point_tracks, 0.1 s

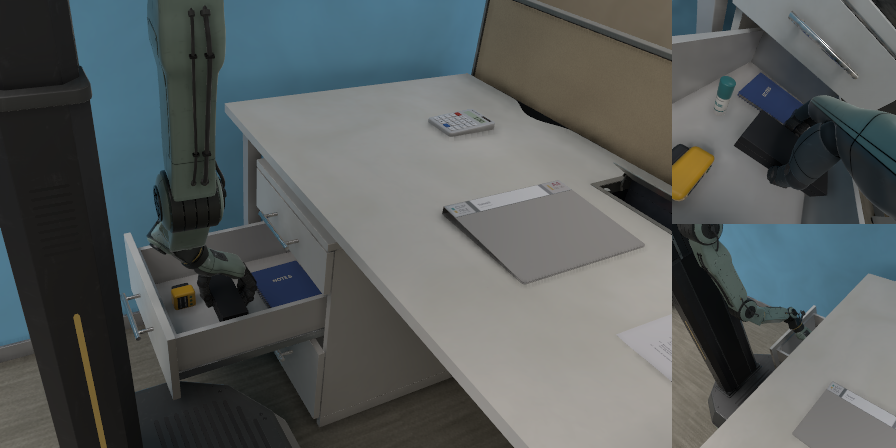R -270 176 1503, -6 83 56, 88 -21 42, 56, tips 19 19 149, 28 94 150, 6 94 150, -16 93 146. Camera 1394, 7 -83 -55
0: (221.9, 256.1, 1.437)
1: (208.6, 299.7, 1.488)
2: (238.7, 291.5, 1.519)
3: (0.019, 0.019, 0.149)
4: (0.028, 0.094, 0.150)
5: (0.006, 0.094, 0.150)
6: (-0.016, 0.093, 0.146)

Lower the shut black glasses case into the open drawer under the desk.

0: (222.0, 261.7, 1.446)
1: (211.9, 304.0, 1.500)
2: (235.8, 297.4, 1.525)
3: (0.020, 0.045, 0.144)
4: (0.027, 0.079, 0.148)
5: (0.005, 0.085, 0.148)
6: (-0.016, 0.090, 0.145)
